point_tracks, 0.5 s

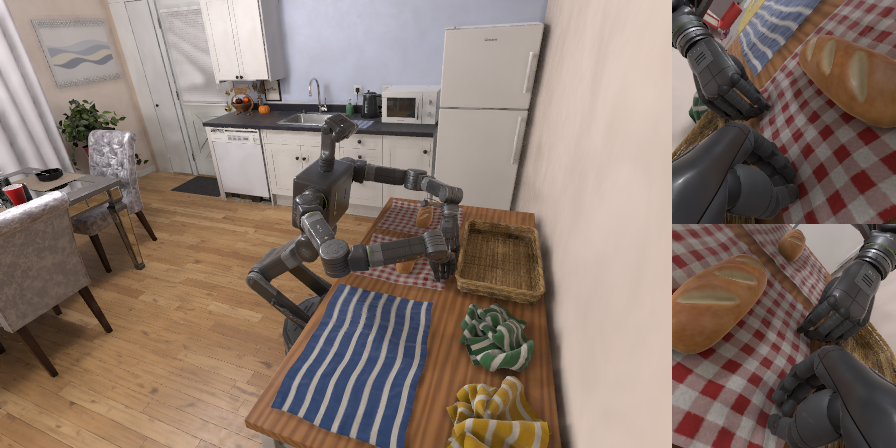R 362 183 1289, 19 88 45, 39 -48 79, 8, tips 15 33 125, 21 59 125, 4 52 125, -12 52 122, -28 55 110. L 423 109 1417, 17 90 41, 39 -44 81, 1, tips 15 -39 125, 21 -57 126, 4 -52 126, -13 -48 122, -28 -53 109. Base. Camera 1674, -6 -88 -48
0: (435.5, 246.2, 1.235)
1: (437.0, 277.4, 1.278)
2: (438.3, 272.7, 1.300)
3: (0.015, 0.033, 0.125)
4: (0.021, 0.059, 0.125)
5: (0.004, 0.052, 0.125)
6: (-0.012, 0.052, 0.122)
7: (-0.028, 0.055, 0.110)
10: (442.7, 223.2, 1.368)
11: (444.6, 249.7, 1.426)
12: (443.8, 252.4, 1.409)
13: (0.015, -0.039, 0.125)
14: (0.021, -0.057, 0.126)
15: (0.004, -0.052, 0.126)
16: (-0.013, -0.048, 0.122)
17: (-0.028, -0.053, 0.109)
base: (0.000, 0.000, 0.000)

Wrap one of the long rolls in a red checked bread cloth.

0: (435.6, 246.6, 1.239)
1: (437.3, 277.1, 1.285)
2: (438.2, 273.7, 1.301)
3: (0.015, 0.044, 0.125)
4: (0.021, 0.049, 0.125)
5: (0.004, 0.047, 0.125)
6: (-0.012, 0.047, 0.122)
7: (-0.028, 0.049, 0.110)
10: (442.9, 224.3, 1.369)
11: (444.8, 250.7, 1.427)
12: (444.0, 253.4, 1.410)
13: (0.016, -0.060, 0.118)
14: (0.020, -0.042, 0.122)
15: (0.004, -0.043, 0.123)
17: (-0.028, -0.050, 0.109)
